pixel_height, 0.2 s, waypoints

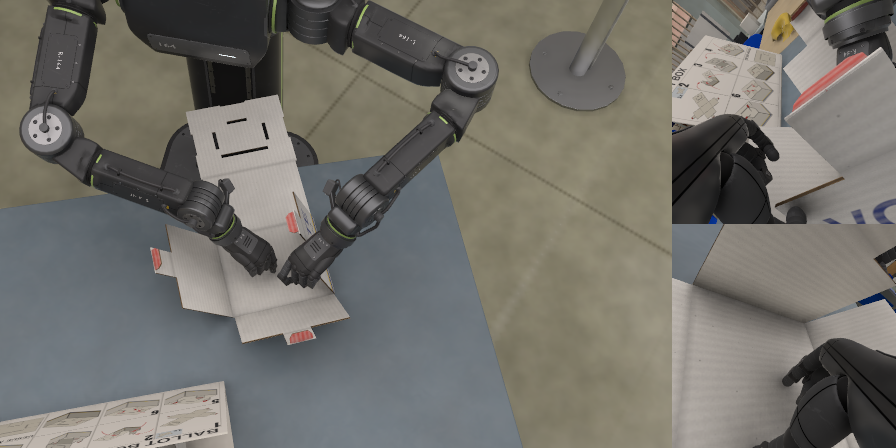R -67 1474 642, 1 100 0, 91 -1 -41, 41, tips 12 2 105, 12 75 107, 5 37 61, -8 34 55, -18 33 49. L 25 1368 571, -1 99 -13, 83 8 55, 30, tips 13 -10 91, 13 -68 91, 5 -37 62, -8 -34 56, -18 -33 50. Base. Camera 1489, 5 90 44, 100 -6 0

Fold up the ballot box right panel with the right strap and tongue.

R255263001501500501508t501496500i501506499m500500499r500500499l500500500 L299276118500500501499t500499500m500500499r499500500l501500500 B500500500
